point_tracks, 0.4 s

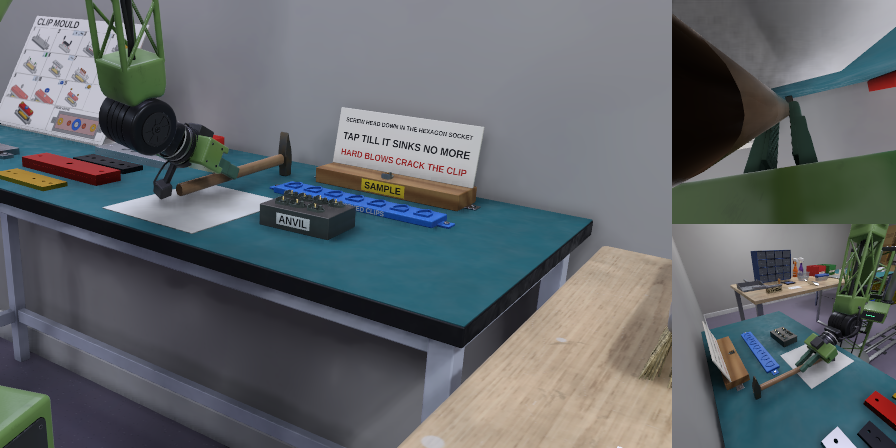R -189 -92 1296, 47 27 84, -83 -20 53, 15. Camera 338, 5 -95 -30
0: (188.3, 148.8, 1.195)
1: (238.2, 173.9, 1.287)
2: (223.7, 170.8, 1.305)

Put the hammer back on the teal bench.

0: (188.3, 154.1, 1.198)
1: (240.9, 179.5, 1.286)
2: (220.1, 174.8, 1.312)
